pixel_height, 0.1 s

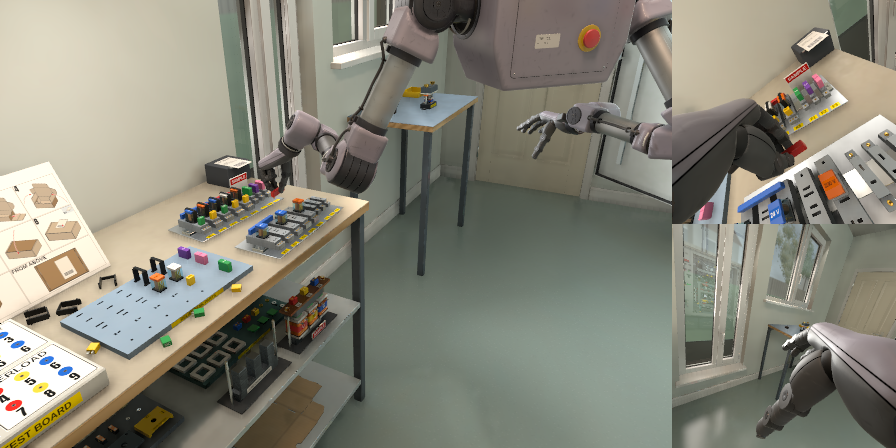R 554 444 1431, -48 81 34, -5 -42 91, 96, tips 15 -12 123, 26 105 124, 5 106 125, -16 106 122, -40 102 103. L -186 543 1365, 0 100 0, 89 0 -46, 3, tips 15 -38 124, 21 -57 125, 5 -57 125, -12 -43 56, -28 -40 50. Base. Camera 655, -1 44 90, 100 3 0

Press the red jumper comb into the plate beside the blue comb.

R528140211i500500500r500500500 L279188108502502502497t506464480i498520490m500520488r500500500l500500500 B500500500
